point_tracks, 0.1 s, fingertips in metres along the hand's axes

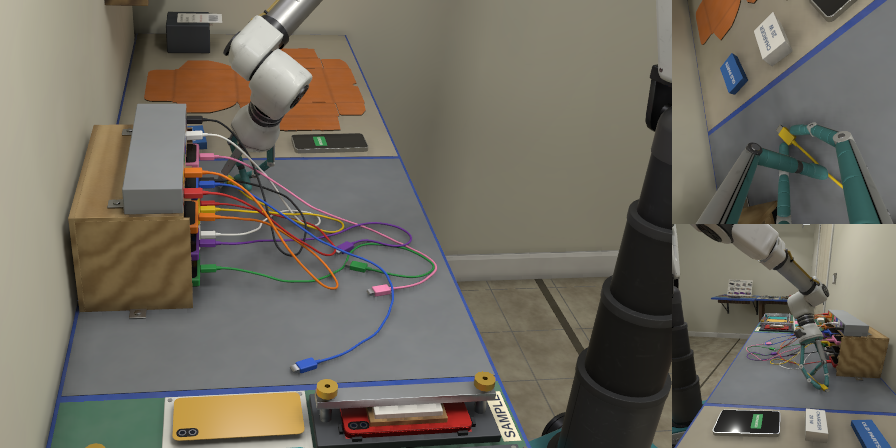R -199 -91 1589, -39 46 80, 46 85 -26, 46, tips 0 53 154, 15 8 200, -15 8 200. Base. Camera 1596, 5 -86 -50
0: (248.0, 139.4, 1.493)
1: (220.4, 159.5, 1.597)
2: (235.6, 188.8, 1.580)
3 thumb: (0.000, 0.053, 0.154)
4 index: (0.015, 0.008, 0.200)
5 middle: (-0.015, 0.008, 0.200)
base: (0.000, 0.000, 0.000)

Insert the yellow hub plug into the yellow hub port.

0: (247.5, 143.4, 1.498)
1: (222.5, 167.9, 1.599)
2: (233.0, 188.1, 1.587)
4 index: (-0.002, -0.001, 0.194)
5 middle: (0.002, -0.001, 0.194)
